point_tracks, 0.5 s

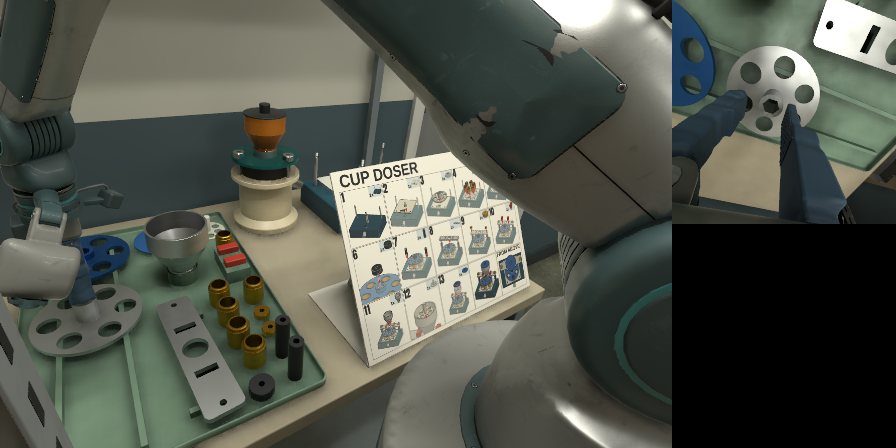R -376 101 562, -8 86 51, 58 46 -68, 46. Base. Camera 483, 8 -86 -50
0: (56.0, 221.6, 0.500)
1: (77.2, 279.0, 0.584)
2: (82.8, 305.0, 0.539)
base: (0.000, 0.000, 0.000)

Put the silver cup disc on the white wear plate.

0: (63.6, 247.6, 0.521)
1: (83.1, 299.5, 0.604)
2: (89.0, 326.2, 0.560)
